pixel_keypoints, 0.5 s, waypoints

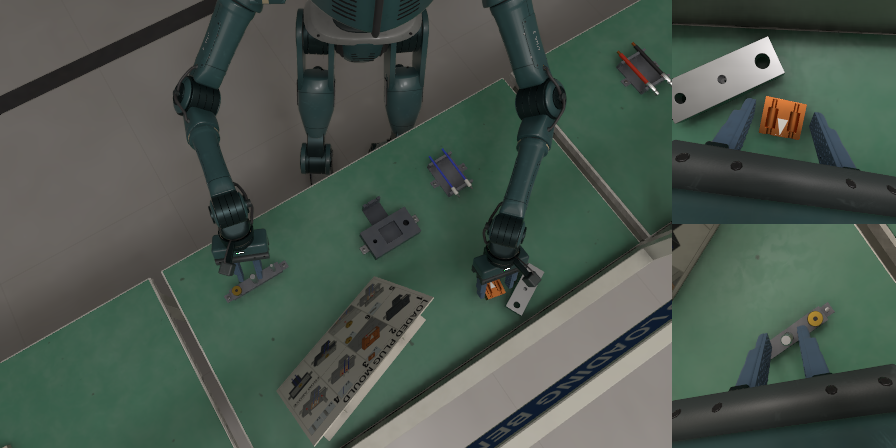R -192 112 1033, 5 67 74, -99 14 -5, 31. L 377 150 1097, 14 65 74, -94 32 -10, 63. Base. Camera 1117, 1 -29 -96

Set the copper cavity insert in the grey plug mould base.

L662548503648598505664588501 B500500500
